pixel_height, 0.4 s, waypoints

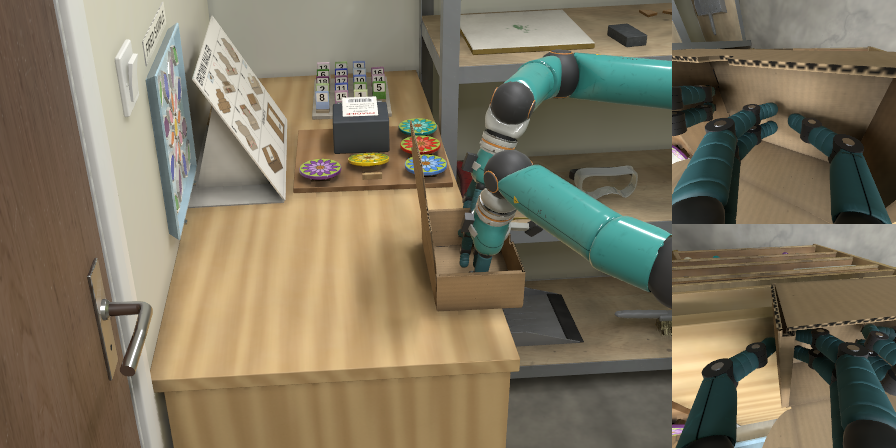R 200 772 1368, -32 94 -15, 7 -14 -99, 15, tips 0 -15 144, 12 17 145, -12 15 145. L 192 778 1245, -15 91 39, -5 38 -92, 10, tips 0 13 144, 12 -15 147, -12 -14 146. Base. Camera 801, -2 48 88, 100 4 0

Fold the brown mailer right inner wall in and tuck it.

R465228026486496499486t500516493i500486495m500485495 L472277007498500498529t500528506i500500500m500500501 B500500500
